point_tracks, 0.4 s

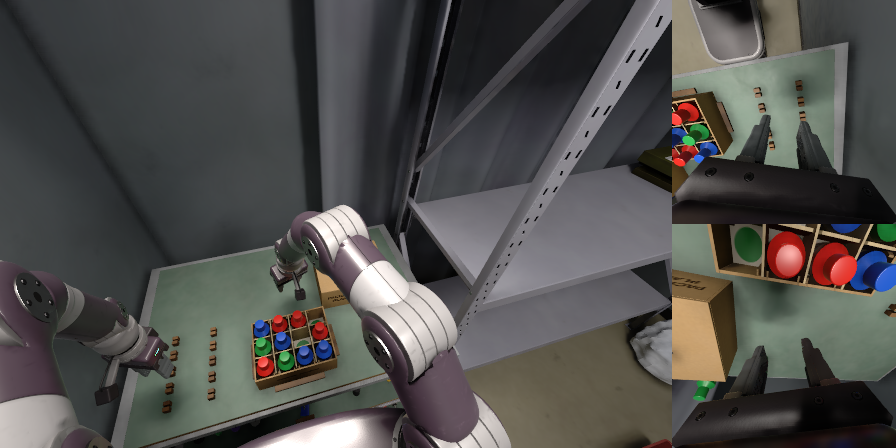R -147 179 874, -17 53 83, -82 39 -42, 48. L -403 328 642, 0 72 69, -100 -6 6, 38. Base. Camera 882, 0 -73 -69
0: (288.4, 265.5, 0.774)
1: (296.7, 276.1, 0.888)
2: (277.0, 286.7, 0.860)
10: (129.7, 345.9, 0.559)
11: (143.8, 367.2, 0.644)
12: (168.5, 369.5, 0.641)
base: (0.000, 0.000, 0.000)

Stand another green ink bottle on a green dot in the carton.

0: (291.8, 242.9, 0.841)
1: (298.4, 251.4, 0.960)
2: (279.5, 259.2, 0.936)
10: (129.8, 345.9, 0.559)
11: (143.8, 367.2, 0.644)
12: (168.5, 369.5, 0.641)
